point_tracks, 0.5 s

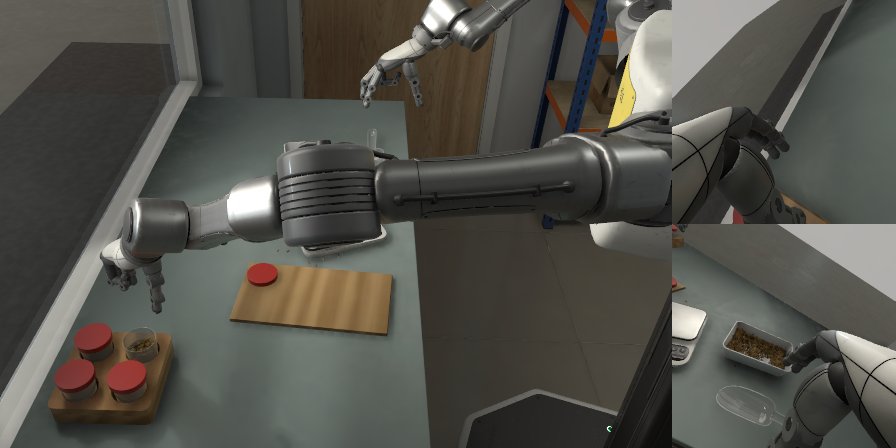R 132 -282 1487, -1 86 52, -100 -5 7, 104, tips 9 -10 133, 26 113 134, 7 113 136, -11 43 72. L -327 115 1088, -1 80 60, 76 39 -51, 70, tips 12 -8 134, 26 -94 135, 7 -93 136, -11 -43 71. Base. Camera 863, 0 -79 -61
0: (395.0, 49.6, 1.425)
1: (419.1, 102.1, 1.483)
2: (365.5, 100.3, 1.491)
3: (0.009, -0.010, 0.133)
4: (0.026, 0.113, 0.134)
5: (0.007, 0.113, 0.136)
6: (-0.011, 0.043, 0.072)
10: (128.5, 235.4, 1.016)
11: (158.2, 303.3, 1.065)
12: (126.0, 279.5, 1.111)
13: (0.012, -0.008, 0.134)
14: (0.026, -0.094, 0.135)
15: (0.007, -0.093, 0.136)
16: (-0.011, -0.043, 0.071)
base: (0.000, 0.000, 0.000)

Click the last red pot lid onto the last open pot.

0: (394.9, 49.5, 1.424)
1: (419.0, 102.0, 1.482)
2: (365.4, 100.2, 1.491)
5: (0.007, 0.113, 0.135)
10: (197.8, 210.4, 1.082)
11: (222.5, 275.4, 1.131)
12: (191.0, 253.2, 1.179)
13: (0.012, -0.008, 0.133)
14: (0.026, -0.095, 0.135)
